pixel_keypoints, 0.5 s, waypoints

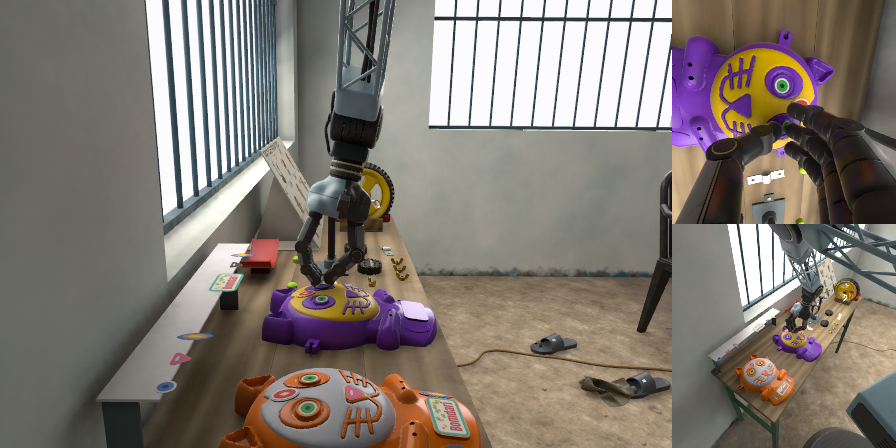R -23 88 926, -22 97 11, -98 -21 -3, 3, tips 0 -14 175, 30 12 178, 0 12 178, -30 12 178. Camera 1168, 1 -97 -25

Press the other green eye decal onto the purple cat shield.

R493475501495573501480571502t500499500i500500500r500500500
